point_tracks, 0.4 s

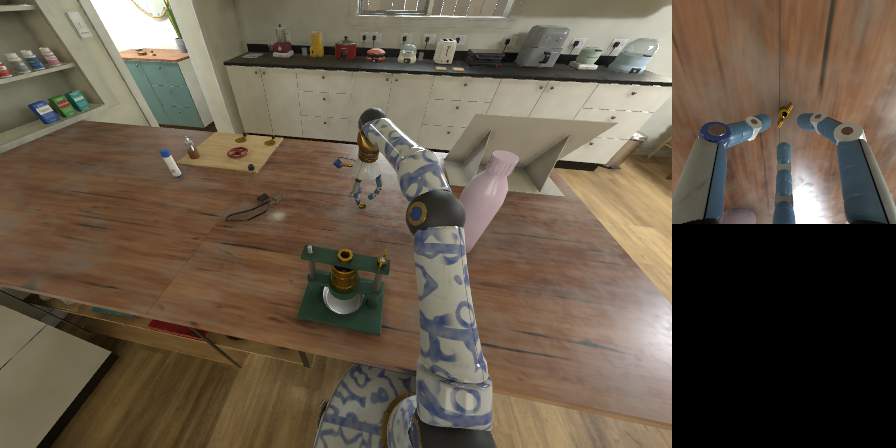R 92 -101 790, -2 64 76, 64 -58 50, 36, tips 0 -26 146, 22 13 147, -23 13 147. Base. Head 11 46. Camera 557, 0 -70 -72
0: (365.9, 164.6, 0.698)
1: (357.0, 198.1, 0.776)
2: (366.4, 189.7, 0.804)
3: (0.000, -0.026, 0.146)
4: (0.022, 0.013, 0.147)
5: (-0.023, 0.013, 0.147)
base: (0.000, 0.000, 0.000)
head: (0.192, 0.798)

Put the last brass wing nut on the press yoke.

0: (365.5, 166.9, 0.706)
1: (356.7, 199.7, 0.784)
2: (366.0, 191.4, 0.812)
